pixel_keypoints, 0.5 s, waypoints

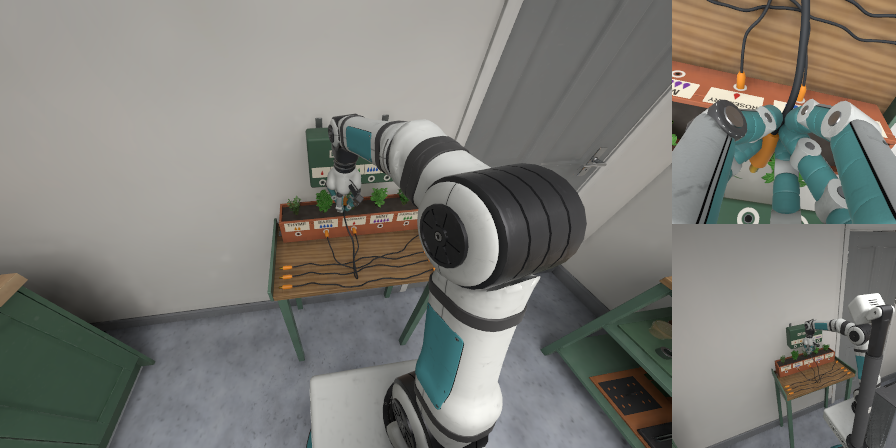R 22 -62 726, -1 62 78, -84 -43 34, 4, tips 0 -16 148, 14 -4 146, 4 2 149, -4 10 152, -22 -9 146. Base. Camera 732, 0 -73 -68

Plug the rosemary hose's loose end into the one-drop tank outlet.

R486411558489455556485454549t500508496i493502496m493494495r508485492l507504497 B500500500
